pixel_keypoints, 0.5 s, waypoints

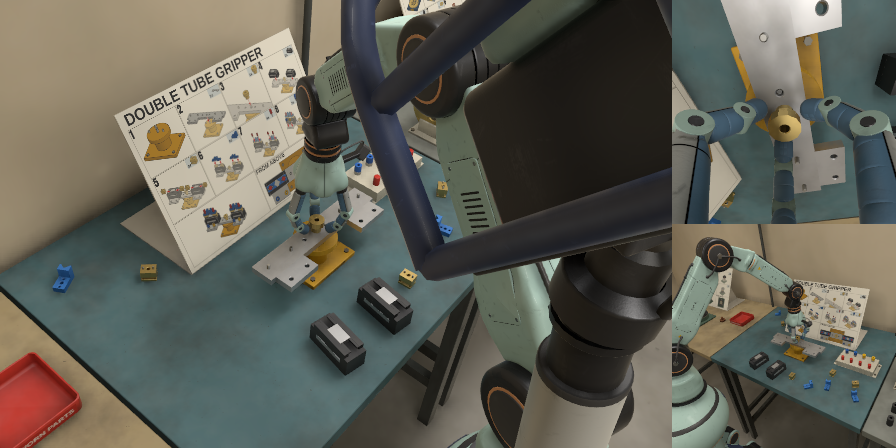R -34 -5 1158, -8 73 68, 15 69 -71, 33, tips 0 -25 147, 21 12 146, -22 12 147. Base. Camera 889, 8 -72 -69

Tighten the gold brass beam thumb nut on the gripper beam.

R484413499479486492481503507t500512496i488492495m515492495 B500500500
